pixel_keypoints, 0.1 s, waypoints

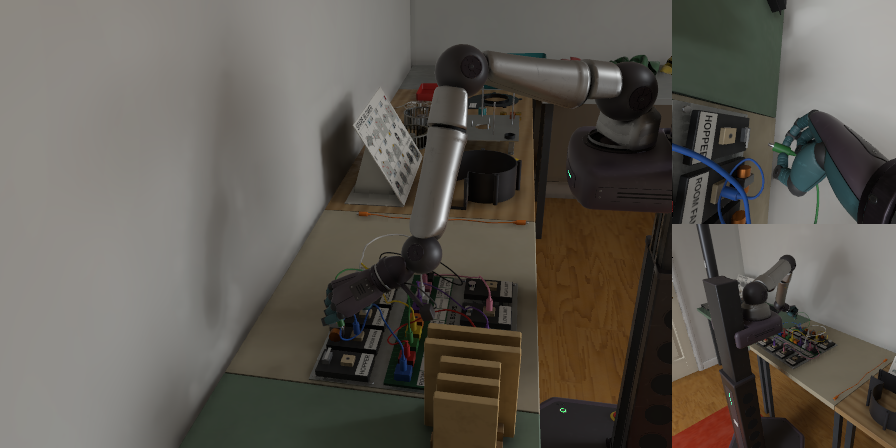R -1 193 1311, -38 45 81, -80 28 -53, 2, tips 18 34 106, 18 57 108, 7 45 63, -10 43 56, -21 42 51. Base. Camera 885, -6 -89 -46

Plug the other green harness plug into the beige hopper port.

R530644521502669513496674514t500505497i501493496m500500500r500500501l501499502 B500500500
